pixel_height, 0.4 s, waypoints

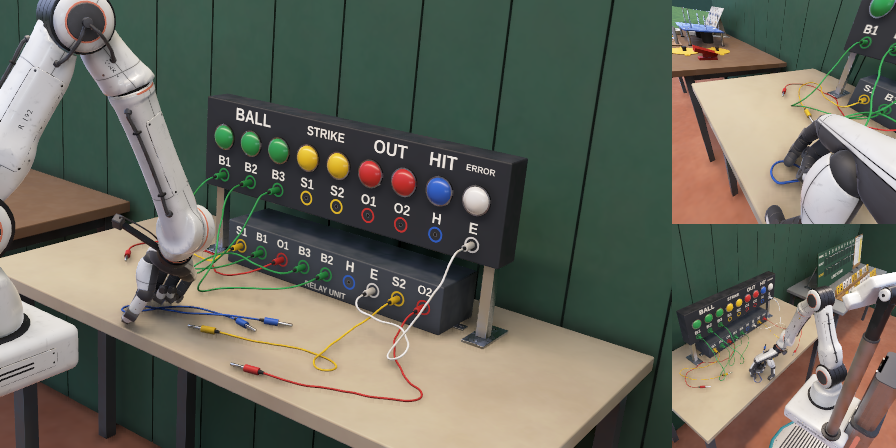R -354 743 1678, -43 90 2, 4 0 100, 41, tips 20 22 166, 22 108 169, 9 62 106, -14 57 94, -30 56 84. Base. Camera 755, 2 30 95, 100 -7 0

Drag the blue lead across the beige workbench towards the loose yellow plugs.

R132309012499500500501t499503500i499508502m500500500r500500500l501500500 B500500500
